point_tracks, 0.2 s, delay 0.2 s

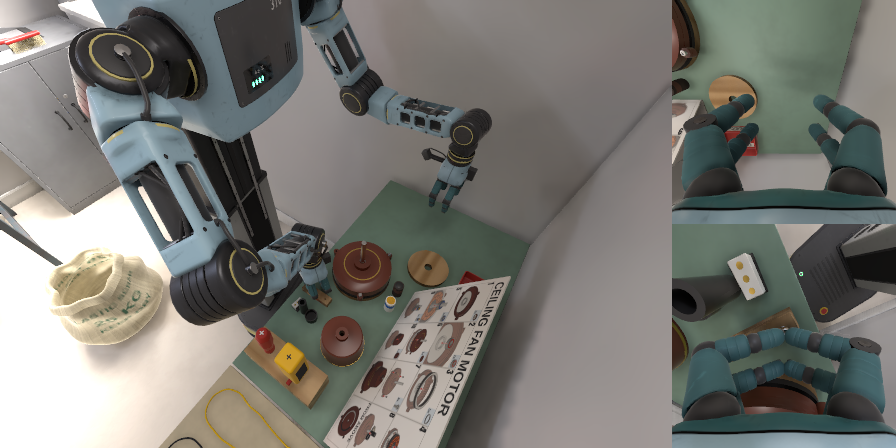R -61 169 863, 2 61 79, -45 -70 55, 0, tips 19 -7 108, 19 8 109, -19 7 108, -19 -7 108. L 299 -75 845, 2 61 80, 59 -65 48, 60, tips 18 38 131, 19 -39 131, -19 -38 131, -19 38 131. Base. Camera 1583, -2 -61 -79
0: (309.8, 261.5, 0.768)
1: (314.8, 286.1, 0.858)
2: (311.8, 280.3, 0.869)
3: (0.019, -0.007, 0.108)
4: (0.019, 0.008, 0.109)
5: (-0.019, 0.007, 0.108)
6: (-0.019, -0.007, 0.108)
10: (456.2, 162.6, 0.750)
11: (449.5, 187.1, 0.864)
12: (437.2, 204.9, 0.826)
13: (0.018, 0.038, 0.131)
14: (0.019, -0.039, 0.131)
15: (-0.019, -0.038, 0.131)
16: (-0.019, 0.038, 0.131)
base: (0.000, 0.000, 0.000)

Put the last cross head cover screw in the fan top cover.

0: (311.5, 252.6, 0.750)
1: (316.6, 278.6, 0.840)
2: (313.2, 273.0, 0.851)
3: (0.019, -0.006, 0.108)
4: (0.019, 0.004, 0.106)
5: (-0.019, 0.004, 0.106)
6: (-0.019, -0.004, 0.106)
10: (456.2, 162.6, 0.749)
11: (449.5, 187.2, 0.864)
12: (437.3, 204.9, 0.826)
14: (0.019, -0.038, 0.131)
15: (-0.019, -0.037, 0.131)
16: (-0.019, 0.037, 0.131)
